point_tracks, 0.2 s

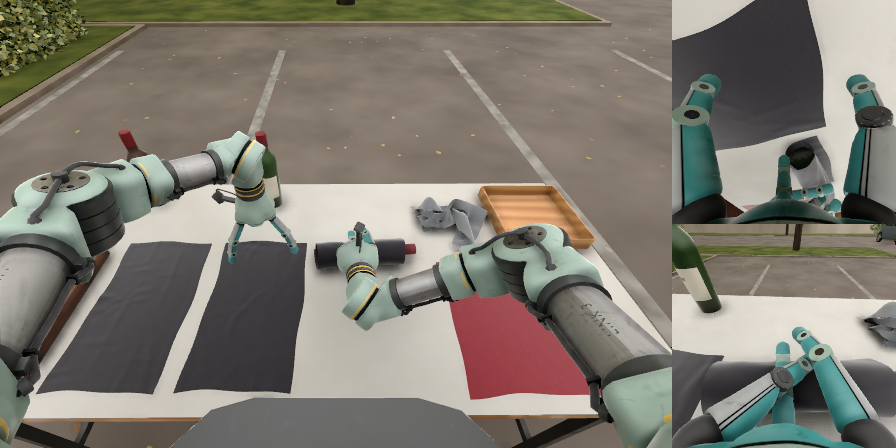R 41 19 779, -6 -55 84, 87 38 31, 29, tips 0 34 130, 13 13 155, -14 7 155. L -178 40 767, 0 71 71, -21 -69 69, 142, tips 0 82 147, 71 -41 146, -71 -41 146. Base. Head 0 45. Camera 1471, 0 -71 -71
0: (357.5, 262.1, 0.679)
1: (342.9, 226.8, 0.771)
2: (359.9, 234.2, 0.787)
3: (0.000, 0.034, 0.130)
4: (0.013, 0.013, 0.155)
5: (-0.014, 0.007, 0.155)
10: (252.6, 202.4, 0.682)
11: (260.4, 216.9, 0.823)
12: (263.5, 265.7, 0.711)
13: (0.000, 0.082, 0.147)
14: (0.071, -0.041, 0.146)
15: (-0.071, -0.041, 0.146)
base: (0.000, 0.000, 0.000)
head: (0.002, 0.784)

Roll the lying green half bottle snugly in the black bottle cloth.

0: (356.4, 257.0, 0.692)
1: (340.6, 222.5, 0.784)
2: (360.4, 231.1, 0.802)
5: (-0.031, 0.016, 0.157)
10: (252.7, 202.4, 0.682)
11: (260.4, 216.9, 0.823)
12: (263.5, 265.7, 0.711)
head: (0.003, 0.784)
